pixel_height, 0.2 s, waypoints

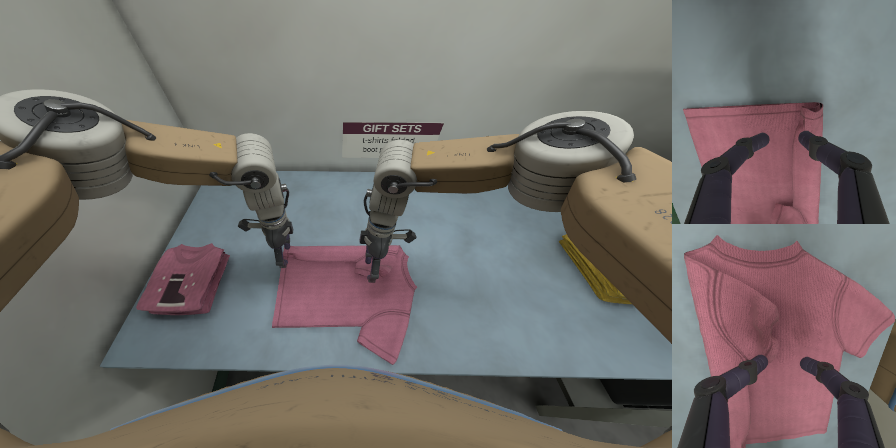R 90 546 274, -6 99 -15, -1 -15 -99, 37, tips 0 -27 146, 0 26 146. L -139 540 315, 0 100 0, 0 0 100, 33, tips 0 25 146, 0 -25 146. Base. Head 0 52. Camera 621, 0 79 61, 100 0 0

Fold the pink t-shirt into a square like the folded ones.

R364268066488501505501t500500499i500500500 L285253081500500500499t500501500i500500500 B500500500
